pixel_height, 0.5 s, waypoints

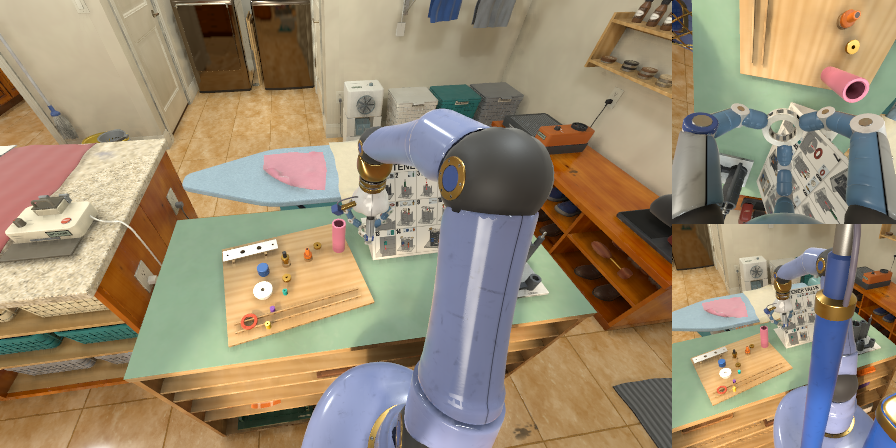R 81 559 516, 0 100 1, 3 -1 100, 37, tips 0 -28 133, 21 14 132, -22 14 132. Base. Camera 750, 0 72 69, 100 0 0

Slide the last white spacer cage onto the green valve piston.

R449238206499500500485t500503499i496497498m503497499
